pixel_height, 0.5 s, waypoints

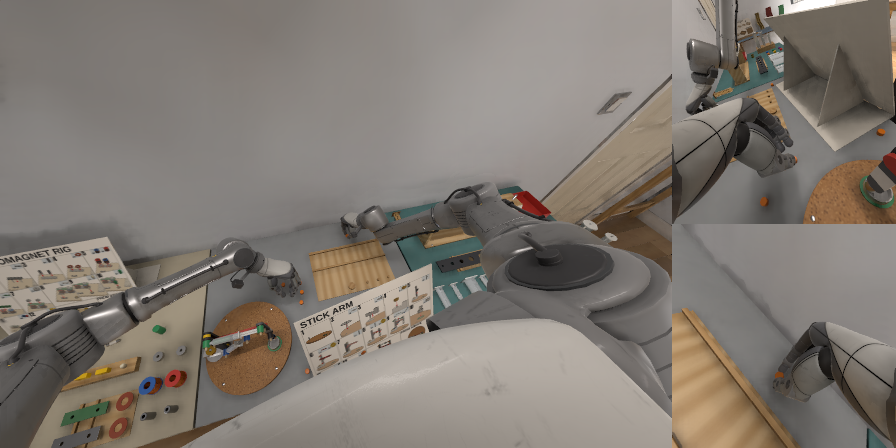R 52 824 580, -5 100 -4, -58 0 81, 2, tips 16 38 134, 17 64 136, 7 49 69, -11 47 61. L -163 734 278, 8 95 -30, -96 0 -28, 11, tips 16 -37 134, 25 -64 135, 7 -64 135, -11 -65 131. Base. Head -24 52. Camera 856, 0 79 61, 100 0 0

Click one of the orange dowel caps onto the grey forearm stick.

R347234029478501532498t500505499i501494498m500499500r500500500 L286292121500500500501t500500500i500500500m500500500r500500500 B500500500
